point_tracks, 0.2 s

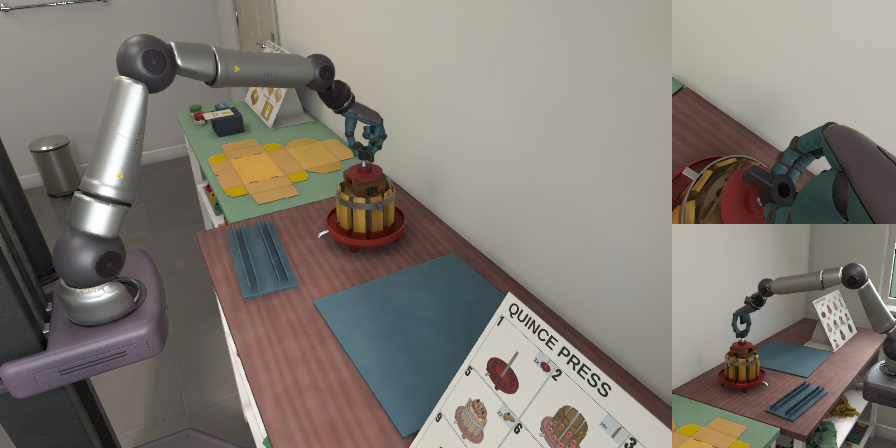R 69 -183 1208, 5 85 53, 92 -24 30, 25, tips 15 26 124, 24 65 125, 6 66 125, -10 43 56, -22 42 51. Base. Camera 736, -5 -85 -53
0: (362.3, 100.4, 1.144)
1: (355.0, 150.1, 1.201)
2: (371.4, 146.6, 1.215)
3: (0.015, 0.026, 0.124)
4: (0.024, 0.065, 0.125)
5: (0.006, 0.066, 0.125)
6: (-0.010, 0.043, 0.056)
7: (-0.022, 0.042, 0.051)
base: (0.000, 0.000, 0.000)

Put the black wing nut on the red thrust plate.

0: (362.0, 103.7, 1.148)
1: (357.7, 152.5, 1.207)
2: (368.6, 150.1, 1.216)
3: (0.016, 0.039, 0.121)
4: (0.023, 0.058, 0.123)
5: (0.006, 0.059, 0.123)
7: (-0.021, 0.042, 0.051)
